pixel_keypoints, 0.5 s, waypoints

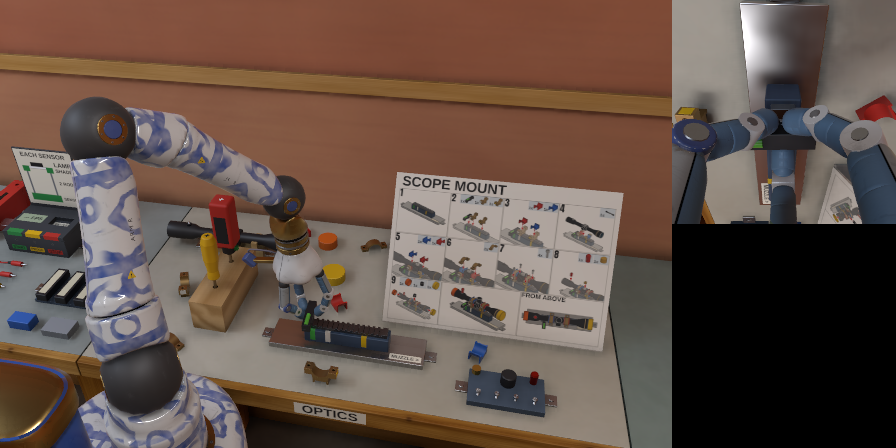R -56 160 1229, 13 82 56, 66 -49 56, 13, tips 0 -13 146, 9 2 145, -19 10 147. Base. Camera 915, -3 -82 -57

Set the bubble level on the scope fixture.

R458558502468636503475628497t500502499i495500498m509496497 B500500500
